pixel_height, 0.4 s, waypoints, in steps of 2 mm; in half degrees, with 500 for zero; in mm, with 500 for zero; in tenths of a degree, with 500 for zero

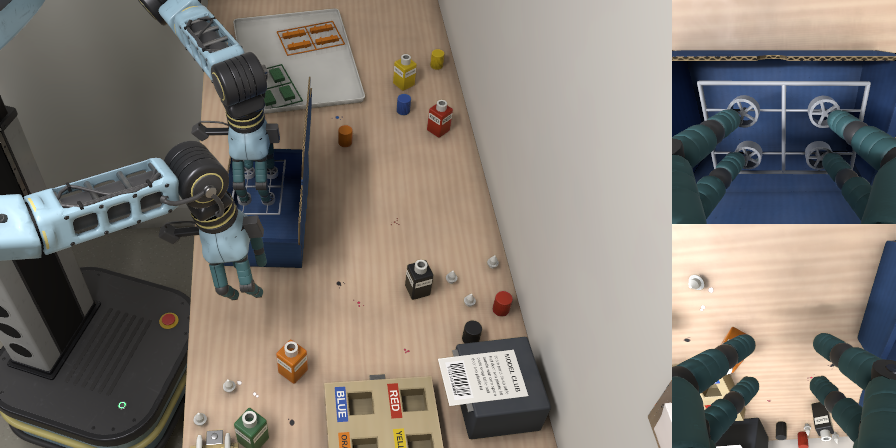R -131 942 692, 21 98 -1, 4 0 100, 41, tips 18 -28 131, 19 29 132, -19 28 131, -19 -28 131. L -135 985 931, 5 100 1, 4 -1 100, 62, tips 19 39 131, 19 -39 131, -19 -39 131, -19 39 131. Base. Camera 1903, 0 77 64, 100 0 0

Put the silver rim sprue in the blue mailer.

R246275480500500500501t500500500i500500500m500500500r500500500 L264202432499500500485t500490499i500515498m500515498r500487499 B500500500
